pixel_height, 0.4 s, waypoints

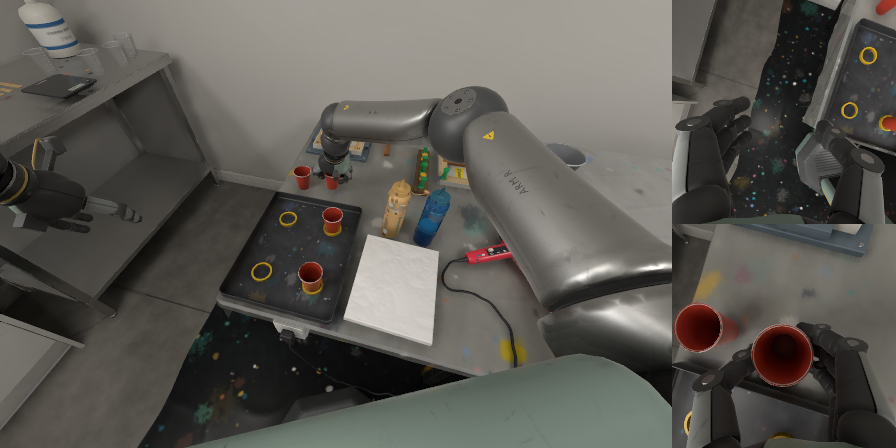R -10 573 675, -5 88 47, 100 0 10, 47, tips 0 -34 145, 23 22 147, 0 31 146, -23 24 147. L -438 382 327, 1 91 41, 100 -1 -2, 77, tips 0 48 145, 23 -46 147, 0 -46 147, -23 -46 147. Base. Camera 647, 0 78 63, 100 0 0

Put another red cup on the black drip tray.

R316180107500501500486t500505500i500497499m500499499r500496499 L106216266500500500501t500500500i500500500m500500500r500500500 B500500500
